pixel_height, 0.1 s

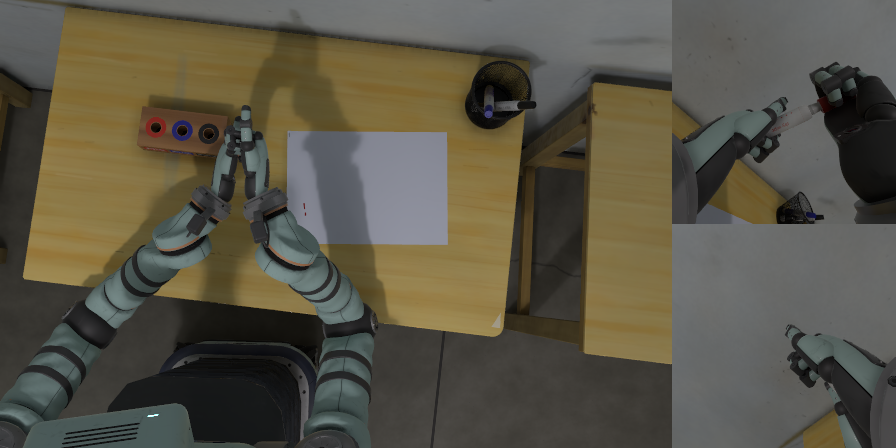R -181 1032 223, -87 -18 45, 45 4 89, 0, tips 45 84 66, 19 40 48, 4 39 46. L -97 1126 219, 95 -16 25, 25 -7 -97, 0, tips 54 -80 67, 19 -35 49, 4 -38 47. Base. Camera 1398, 0 100 9, 100 0 0

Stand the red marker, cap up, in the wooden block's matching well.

R207129364t500500500i500504498m500505498 L275144284500500500500t500500501i501497497m500497498 B500500500
